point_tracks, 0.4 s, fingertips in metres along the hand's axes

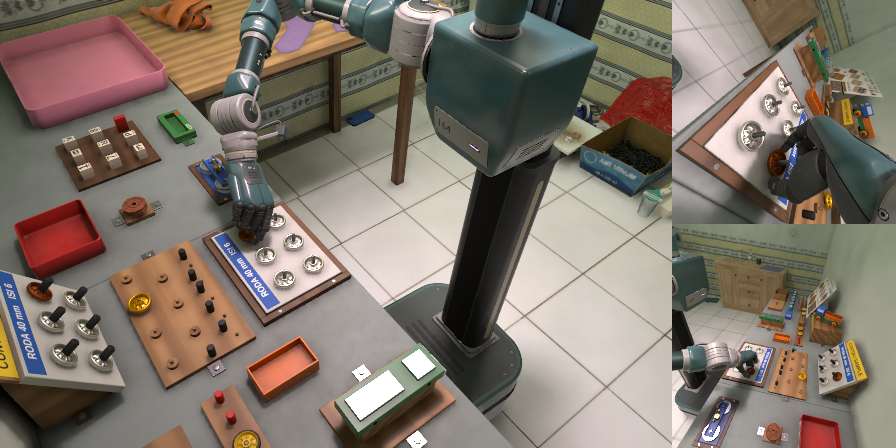R -170 14 1016, -29 82 49, 59 56 -58, 25, tips 14 18 125, 15 72 126, 6 45 63, -10 42 56, -22 42 51. Base. Camera 765, 0 -70 -71
0: (261.3, 176.7, 0.957)
1: (241.9, 223.5, 1.029)
2: (253.5, 236.7, 1.003)
3 thumb: (0.014, 0.018, 0.125)
4 index: (0.015, 0.072, 0.126)
5 middle: (0.006, 0.045, 0.063)
6 ring: (-0.010, 0.042, 0.056)
7 little: (-0.022, 0.042, 0.051)
base: (0.000, 0.000, 0.000)

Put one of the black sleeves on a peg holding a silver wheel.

0: (260.0, 168.4, 0.942)
1: (239.6, 215.5, 1.016)
2: (253.0, 230.8, 0.986)
3 thumb: (0.014, 0.014, 0.125)
4 index: (0.015, 0.080, 0.126)
5 middle: (0.006, 0.044, 0.071)
6 ring: (-0.010, 0.040, 0.062)
7 little: (-0.021, 0.039, 0.058)
